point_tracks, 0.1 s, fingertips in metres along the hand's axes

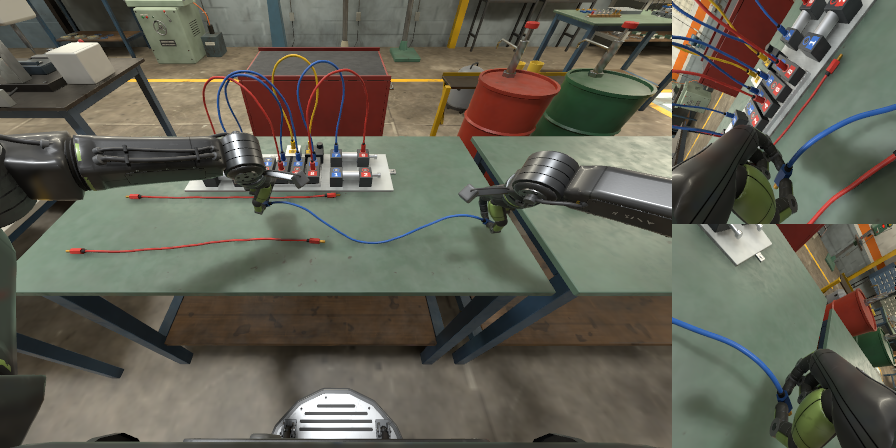R 364 3 592, 23 73 64, 8 -67 74, 3, tips 18 34 107, 19 58 108, 7 45 62, -10 43 56, -22 42 51. L -184 -42 626, -25 70 67, -8 67 -74, 3, tips 18 -34 107, 18 -58 108, 7 -46 62, -10 -43 55, -22 -43 50. Base. Head 0 49. Camera 527, 0 -66 -75
0: (496.7, 181.8, 0.516)
1: (489.4, 227.4, 0.584)
2: (485.8, 220.9, 0.601)
3 thumb: (0.018, 0.034, 0.107)
4 index: (0.019, 0.058, 0.108)
5 middle: (0.007, 0.045, 0.062)
6 ring: (-0.010, 0.043, 0.056)
7 little: (-0.022, 0.042, 0.051)
10: (265.1, 165.6, 0.546)
11: (260.7, 209.2, 0.618)
12: (263.4, 203.5, 0.635)
13 thumb: (0.018, -0.034, 0.107)
14 index: (0.018, -0.058, 0.108)
15 middle: (0.007, -0.046, 0.062)
16 ring: (-0.010, -0.043, 0.055)
17 little: (-0.022, -0.043, 0.050)
base: (0.000, 0.000, 0.000)
head: (0.001, 0.850)

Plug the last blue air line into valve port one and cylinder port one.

0: (497.6, 174.0, 0.504)
1: (481.6, 222.1, 0.574)
2: (478.8, 216.6, 0.589)
3 thumb: (0.020, 0.046, 0.100)
4 index: (0.020, 0.048, 0.102)
6 ring: (-0.011, 0.043, 0.056)
7 little: (-0.021, 0.041, 0.051)
10: (254.1, 159.7, 0.530)
11: (258.5, 206.6, 0.603)
12: (260.8, 201.6, 0.618)
13 thumb: (0.018, -0.045, 0.101)
14 index: (0.020, -0.048, 0.102)
17 little: (-0.022, -0.042, 0.051)
